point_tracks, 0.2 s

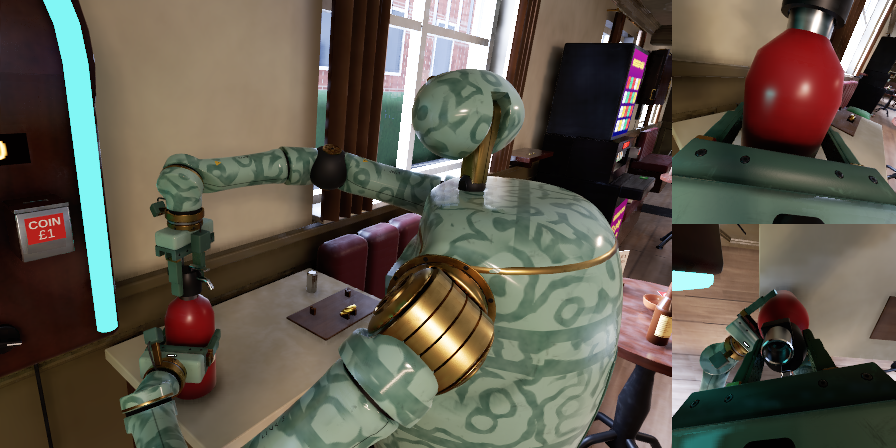R -290 115 859, -7 94 33, 38 -29 88, 52. L -298 228 903, 2 -32 95, 100 7 0, 93. Base. Camera 647, 6 -95 -32
0: (184.4, 224.3, 0.819)
1: (174.6, 289.3, 0.828)
2: (199.3, 274.6, 0.891)
10: (168.7, 370.6, 0.790)
11: (217.9, 335.1, 0.904)
12: (163.4, 331.4, 0.903)
base: (0.000, 0.000, 0.000)

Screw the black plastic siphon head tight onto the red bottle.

0: (184.1, 224.7, 0.819)
1: (172.6, 287.3, 0.836)
2: (201.4, 277.1, 0.882)
10: (168.7, 370.7, 0.791)
11: (215.5, 335.1, 0.904)
12: (165.8, 331.6, 0.904)
